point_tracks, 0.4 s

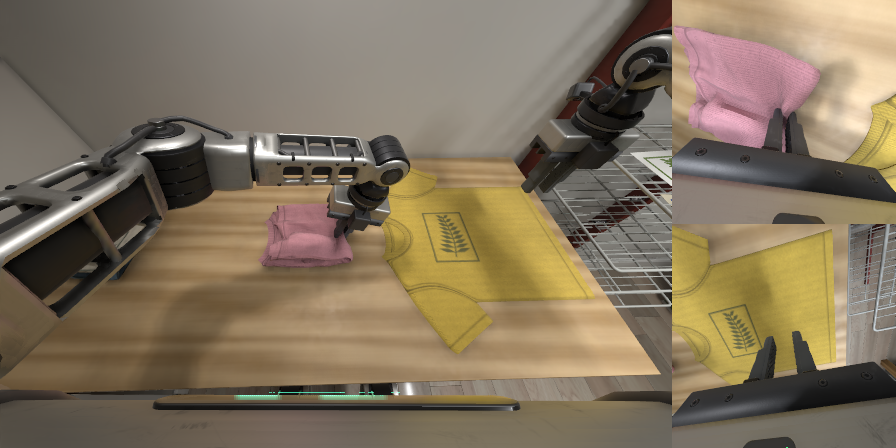R 382 -73 453, 0 58 81, 100 -2 2, 24. L 12 19 533, -31 56 77, 95 17 27, 6. Base. Head 0 54. Camera 1283, 0 -58 -81
0: (593.0, 126.2, 0.356)
1: (525.7, 184.3, 0.453)
2: (548.8, 184.0, 0.453)
10: (361.9, 196.9, 0.441)
11: (345.8, 232.3, 0.537)
12: (334.7, 230.5, 0.530)
base: (0.000, 0.000, 0.000)
head: (0.002, 0.949)

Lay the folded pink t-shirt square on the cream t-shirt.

0: (592.9, 126.2, 0.356)
1: (525.6, 184.2, 0.453)
2: (548.7, 184.0, 0.453)
10: (364.8, 189.0, 0.424)
11: (346.3, 226.8, 0.519)
12: (335.1, 224.7, 0.512)
